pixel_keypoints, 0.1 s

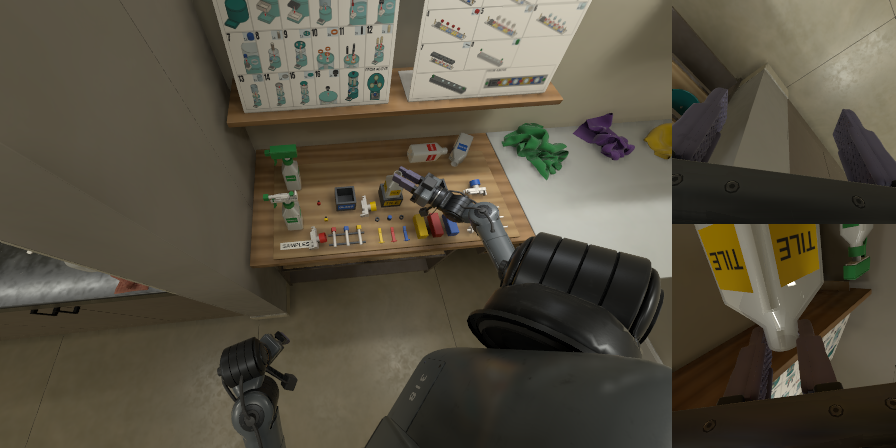R 208 -161 807, -79 -55 25, -61 71 -35, 25. L -173 348 652, 0 43 90, -64 69 -33, 94. Base. Head -50 65. Camera 1676, 0 -43 -90

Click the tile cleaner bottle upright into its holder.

R594455501562425499559430510 L421701496418725496449670497 B500500500
